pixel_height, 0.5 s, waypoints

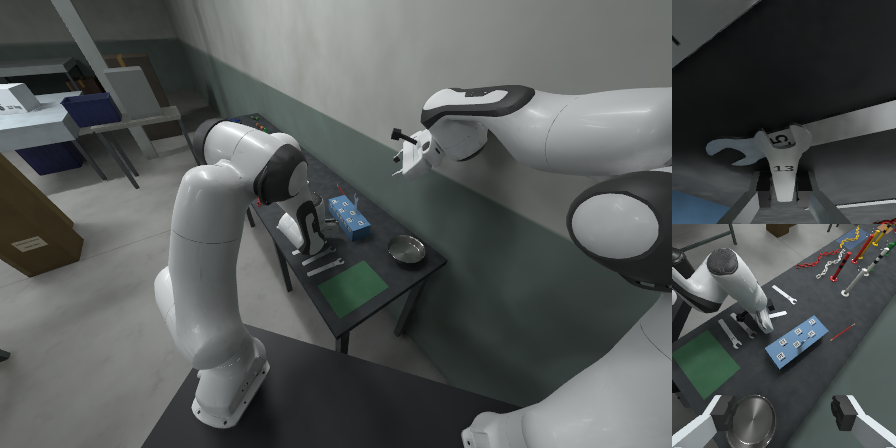R 206 375 698, -66 72 22, 20 -11 97, 80. L -94 726 717, -4 95 32, -99 0 -13, 19. Camera 741, 0 68 74, 100 0 0

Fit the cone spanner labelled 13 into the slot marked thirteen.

R396165365 L311224076491475494481
